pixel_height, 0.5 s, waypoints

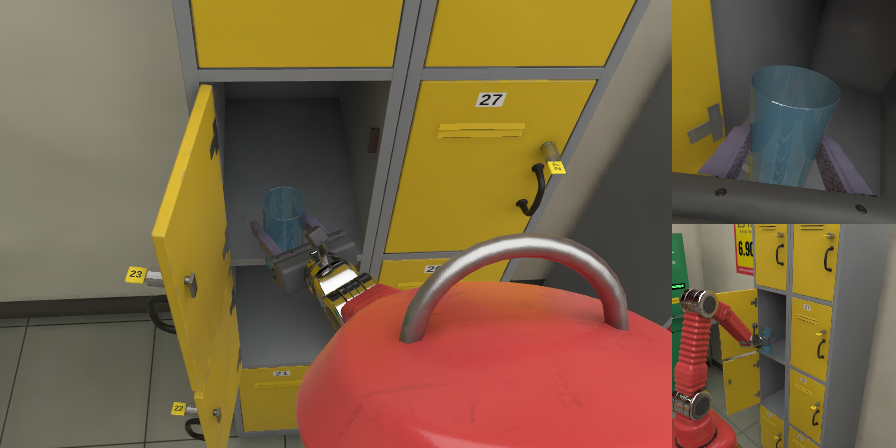R -43 877 692, -46 35 82, 87 0 49, 68. Camera 1410, 5 78 62, 100 -7 0

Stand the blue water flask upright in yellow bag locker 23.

R283176522501513500489
